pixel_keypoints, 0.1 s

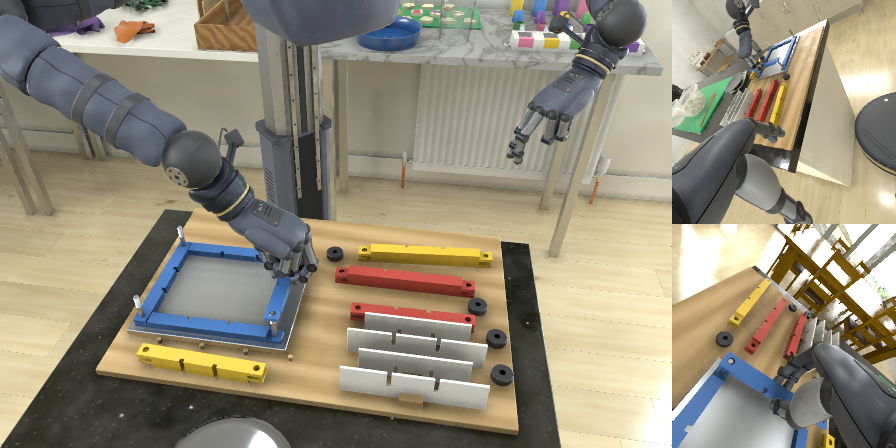R -73 70 807, 2 78 63, 98 9 -15, 14, tips 15 31 124, 24 60 125, 6 61 125, -10 42 56, -20 38 54. L 356 -138 950, 2 78 62, 86 -33 40, 96, tips 15 12 123, 24 -105 124, 6 -106 125, -10 -40 67, -21 -39 60. Base. Camera 635, -2 -78 -62

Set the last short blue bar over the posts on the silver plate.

R444474501444569500457571502t504528489i497487495m499489495r499500500l501500500 L718284500t500500500i500500500m500500500r500500500l500500500 B500500500
